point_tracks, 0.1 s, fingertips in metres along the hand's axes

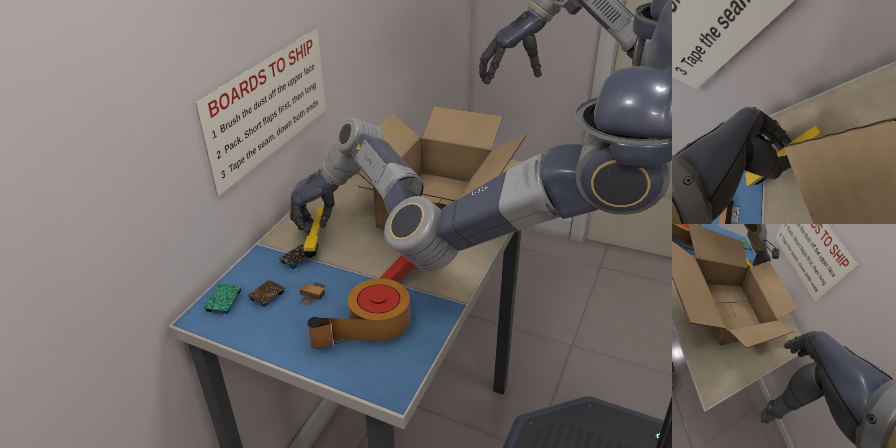R 401 -339 1438, 9 82 57, -99 12 -2, 96, tips 15 -12 123, 21 106 124, 4 106 125, -13 107 122, -28 104 102. L -43 -5 1346, 9 82 56, 97 5 -23, 11, tips 15 -32 124, 20 -59 126, 4 -58 125, -13 -57 122, -28 -55 109. Base. Camera 788, -9 -82 -57
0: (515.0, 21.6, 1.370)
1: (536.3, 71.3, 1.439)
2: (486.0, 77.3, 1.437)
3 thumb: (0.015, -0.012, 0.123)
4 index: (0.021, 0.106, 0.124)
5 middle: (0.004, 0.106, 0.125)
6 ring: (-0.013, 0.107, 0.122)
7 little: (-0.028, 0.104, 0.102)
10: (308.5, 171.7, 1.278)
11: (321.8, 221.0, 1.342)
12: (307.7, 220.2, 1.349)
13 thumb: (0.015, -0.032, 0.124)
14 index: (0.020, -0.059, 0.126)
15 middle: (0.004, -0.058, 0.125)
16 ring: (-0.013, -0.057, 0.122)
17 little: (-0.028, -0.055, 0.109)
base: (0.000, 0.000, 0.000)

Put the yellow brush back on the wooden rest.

0: (514.7, 21.8, 1.371)
1: (536.1, 71.4, 1.440)
2: (485.8, 77.4, 1.438)
10: (308.2, 171.9, 1.279)
11: (319.1, 221.1, 1.344)
12: (310.1, 220.6, 1.349)
13 thumb: (0.017, -0.047, 0.120)
14 index: (0.020, -0.049, 0.123)
15 middle: (0.004, -0.055, 0.123)
16 ring: (-0.012, -0.056, 0.121)
